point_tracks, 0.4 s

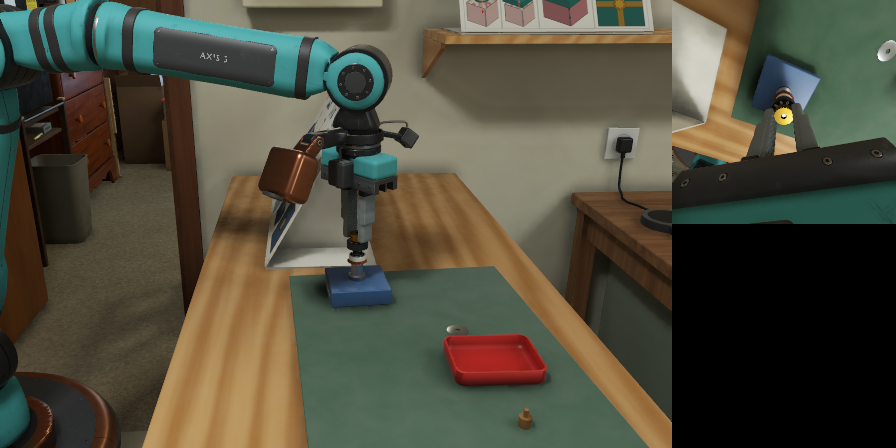R 32 10 937, 0 94 35, 67 26 -69, 21. Base. Camera 450, 0 -94 -35
0: (357.6, 151.0, 0.896)
1: (346.9, 226.3, 0.952)
2: (366.1, 233.7, 0.923)
base: (0.000, 0.000, 0.000)

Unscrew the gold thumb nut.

0: (357.4, 151.2, 0.896)
1: (349.5, 230.4, 0.936)
2: (362.8, 229.8, 0.939)
